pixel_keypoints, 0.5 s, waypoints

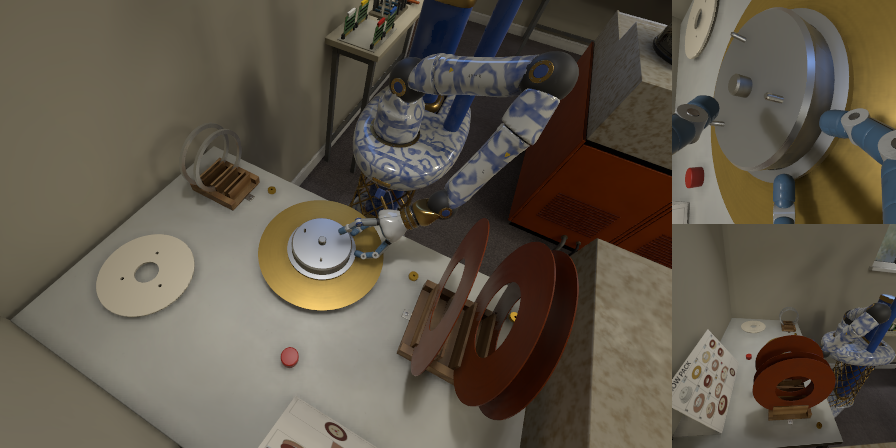R 50 43 876, -86 36 37, 50 43 75, 74, tips 0 -60 147, 32 19 147, -32 19 147. Base. Camera 810, 8 -56 -82

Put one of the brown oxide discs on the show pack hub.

R579482462529494459541515457t500500500i500500500m501501500 B500500500
